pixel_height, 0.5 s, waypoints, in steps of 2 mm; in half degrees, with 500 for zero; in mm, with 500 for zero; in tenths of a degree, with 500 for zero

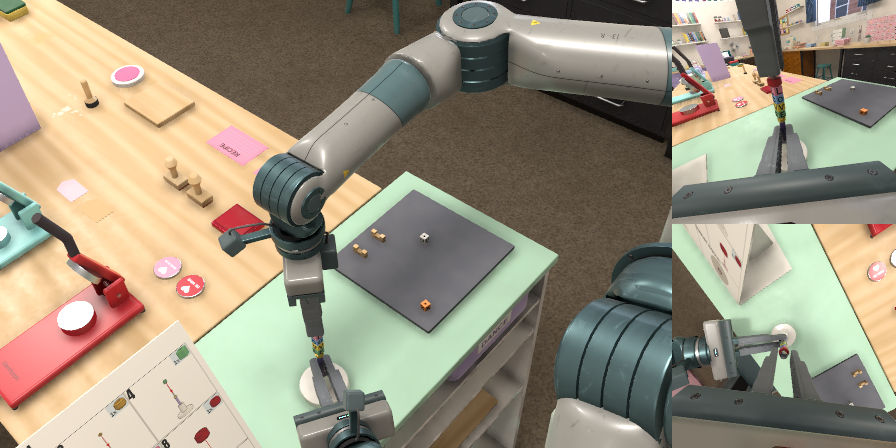R -105 853 630, 0 100 0, -9 0 100, 23. L -104 966 623, -27 34 90, 96 1 28, 9. Base. Camera 1833, -6 72 69, 100 8 0

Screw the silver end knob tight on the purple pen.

R313318490500356500500 L321366433500500500491 B500500500
